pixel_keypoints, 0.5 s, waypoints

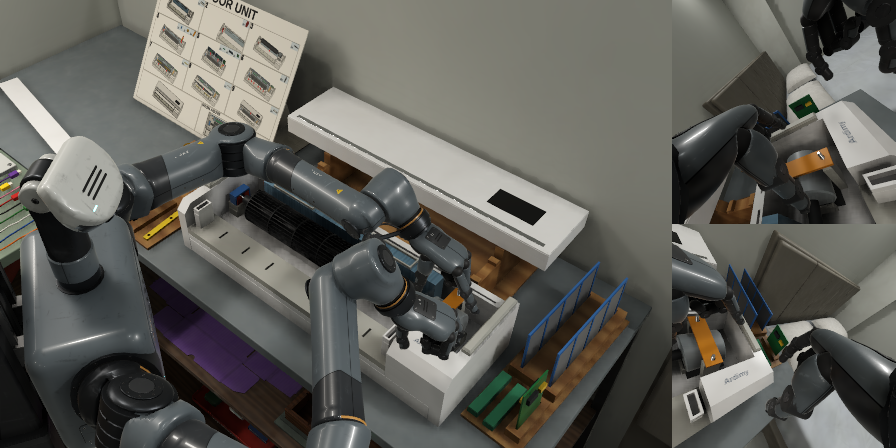R 151 197 1173, 0 69 72, 99 12 -12, 38, tips 16 9 123, 27 83 125, 6 44 74, -13 40 66. L 201 131 1304, 15 81 57, -86 -18 48, 70, tips 16 13 122, 29 -104 124, 6 -44 75, -13 -40 67. Base. Camera 1165, 0 -72 -69

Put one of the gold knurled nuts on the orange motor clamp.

R598611500571675500609682500t500499500i500501500m500500499r500500500 L605528500588597499631613501t500499500i500498500m500500500r500500500
